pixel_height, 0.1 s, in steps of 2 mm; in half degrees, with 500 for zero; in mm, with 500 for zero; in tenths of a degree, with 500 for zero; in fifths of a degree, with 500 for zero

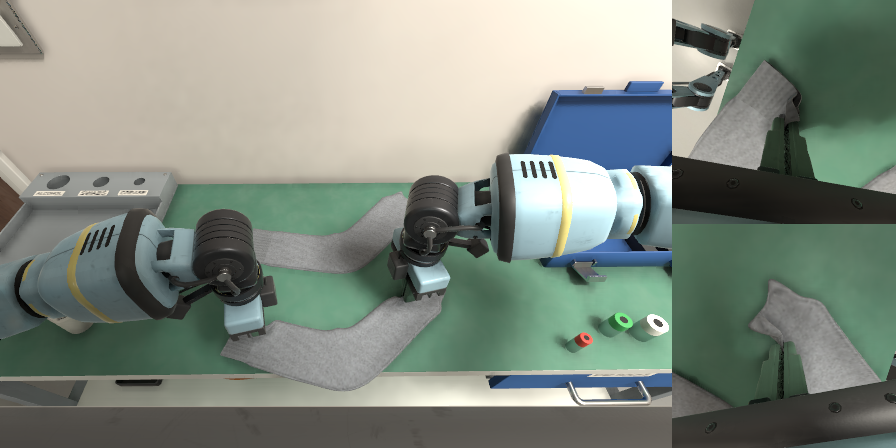R 131 529 276, 1 100 -7, 23 -7 -97, 3. L -133 529 215, 1 100 -7, -23 7 97, 3. Base. Head 0 50. Camera 1393, 0 77 64, 100 0 0

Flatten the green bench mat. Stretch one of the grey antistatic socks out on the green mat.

R410288437500499499502 L256323437500499501503 B500500500 E501500
